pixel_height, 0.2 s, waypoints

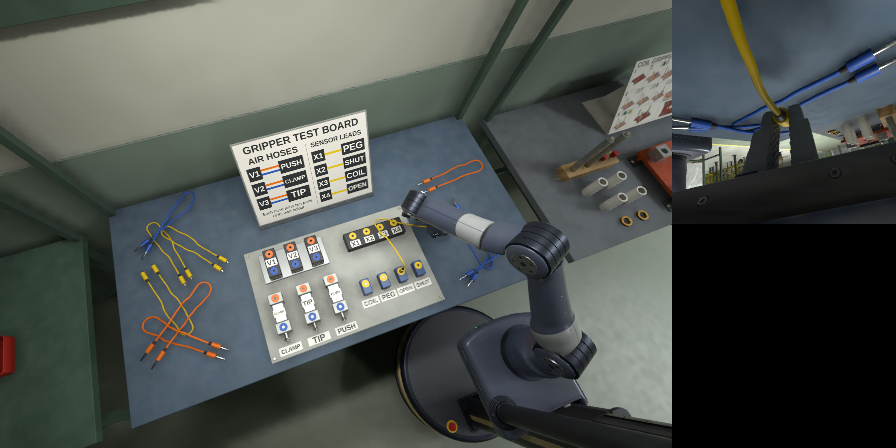R 411 1019 419, 67 74 -2, 3 1 100, 12. Base. Camera 1086, 3 92 39, 100 -3 0

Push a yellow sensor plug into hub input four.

R441223086499493525488 B500500500
